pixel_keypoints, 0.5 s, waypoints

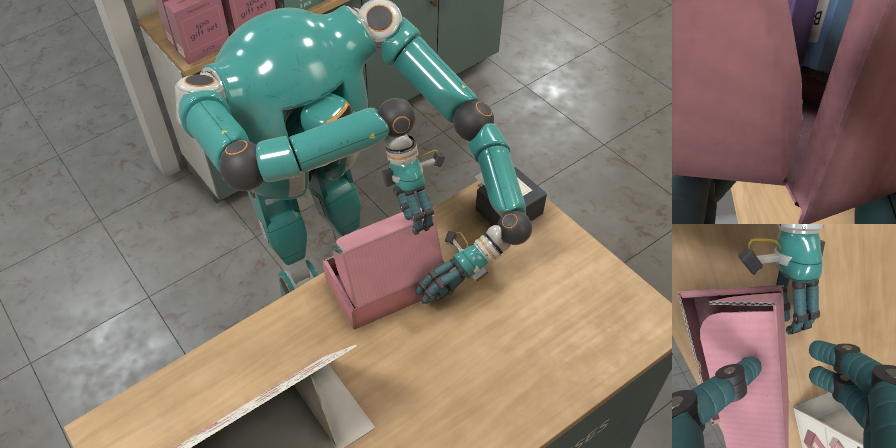R 159 -9 1588, 20 81 55, 37 46 -81, 38, tips 0 -27 145, 12 28 146, -12 28 146. L 198 154 1682, -77 62 12, 37 30 88, 20, tips 0 19 146, 12 -18 147, -12 -18 147. Base. Camera 1459, -8 -63 -77

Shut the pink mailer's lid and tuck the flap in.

R561427535562485537575508536t500497501i500500500m500500500 L634554500592608501587601498t500500500i500500500m500500500 B500500500
